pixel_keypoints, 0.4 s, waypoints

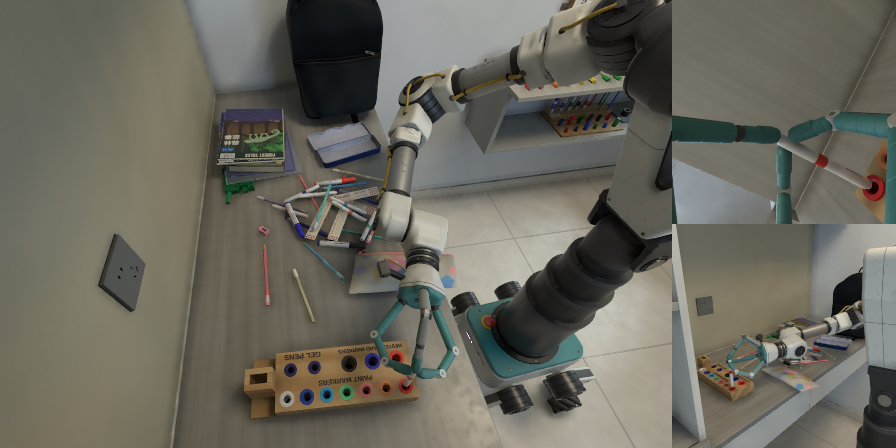R 114 243 503, -21 78 -59, 3 61 79, 9, tips 0 -10 167, 10 6 167, -10 6 167. Base. Camera 697, -3 -61 -79

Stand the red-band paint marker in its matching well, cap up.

R581635507576746516574751501t500501498i495499499m505498499 B500500500
